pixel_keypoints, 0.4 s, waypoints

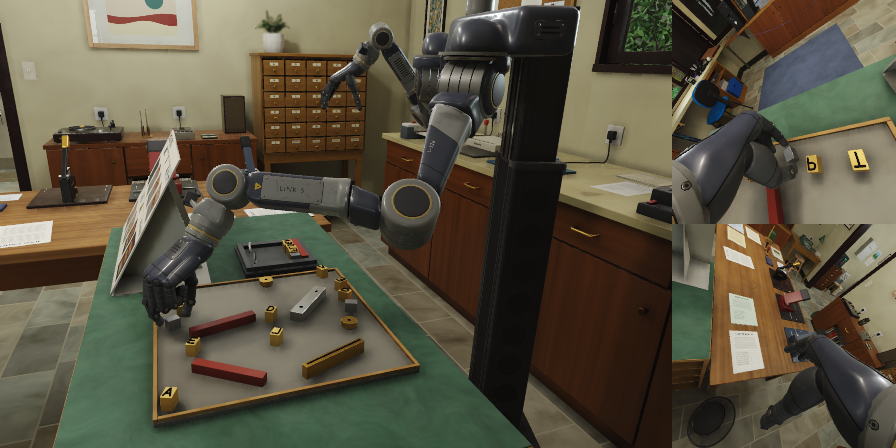R 17 -371 1518, -2 95 32, -96 -11 27, 96, tips 15 -12 123, 21 106 124, 4 106 125, -13 107 122, -28 104 102. L -277 153 819, -2 95 32, 76 -19 62, 17, tips 15 -24 124, 15 -69 126, 7 -43 74, -10 -40 66, -21 -39 59. Base. Camera 446, 2 -95 -32

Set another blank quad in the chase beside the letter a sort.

R505263500t500500500 L330539504349631505325643502t499500500i500500500m500500500r500500500l500500500 B500500500
